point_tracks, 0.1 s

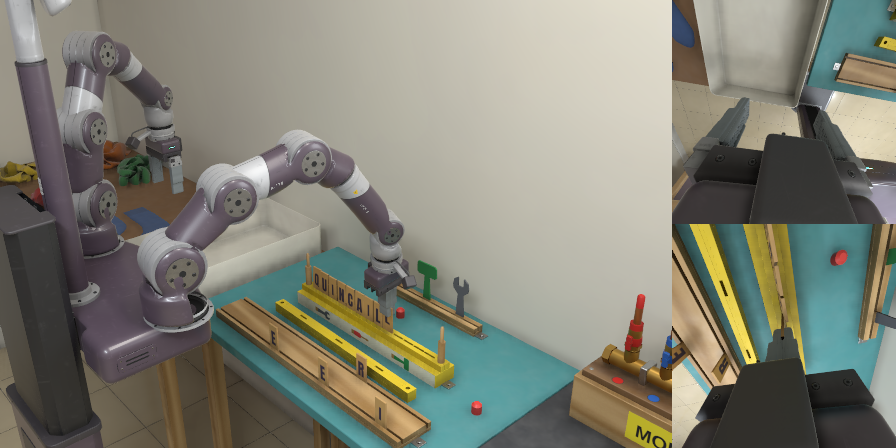R 117 193 1716, 5 84 55, 76 -39 53, 3. L -433 -106 1930, 3 91 42, 64 31 -70, 94. Base. Camera 1860, -2 -91 -42
0: (385.5, 265.3, 1.651)
1: (382.7, 309.9, 1.710)
2: (389.9, 305.5, 1.722)
10: (160.7, 137.0, 1.879)
11: (177.5, 187.8, 1.890)
12: (155.9, 175.8, 1.970)
base: (0.000, 0.000, 0.000)

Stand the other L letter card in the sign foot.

0: (387.3, 266.1, 1.653)
1: (384.5, 310.9, 1.711)
2: (390.8, 307.1, 1.722)
10: (160.6, 137.0, 1.879)
11: (177.3, 187.7, 1.889)
12: (155.7, 175.8, 1.969)
